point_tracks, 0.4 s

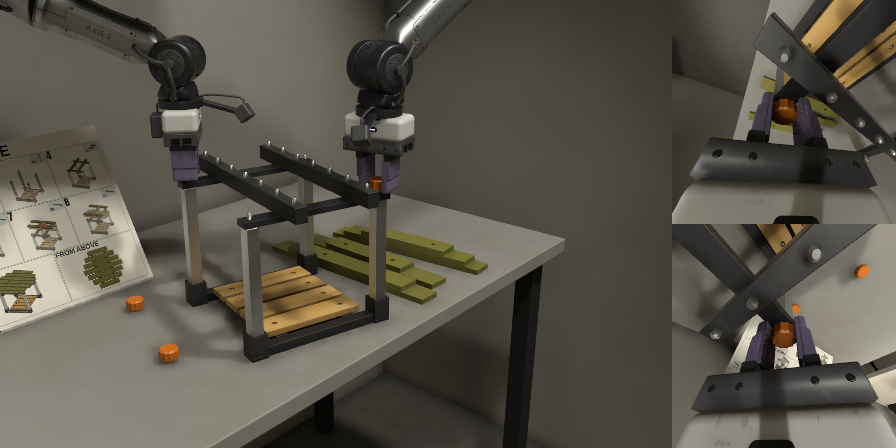R -240 -87 1232, 1 94 34, 10 34 -93, 27. L 65 -65 1171, 1 94 34, -88 -15 45, 27. Base. Camera 1317, -1 -94 -35
0: (179.5, 94.5, 1.191)
1: (186.4, 165.1, 1.254)
2: (184.1, 173.1, 1.210)
10: (378.2, 102.3, 1.130)
11: (363.5, 178.4, 1.182)
12: (391.4, 182.4, 1.161)
base: (0.000, 0.000, 0.000)

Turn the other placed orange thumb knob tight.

0: (179.6, 94.5, 1.191)
1: (186.9, 163.7, 1.261)
2: (183.9, 174.4, 1.203)
10: (378.8, 102.4, 1.129)
11: (359.5, 177.9, 1.184)
12: (396.5, 183.2, 1.157)
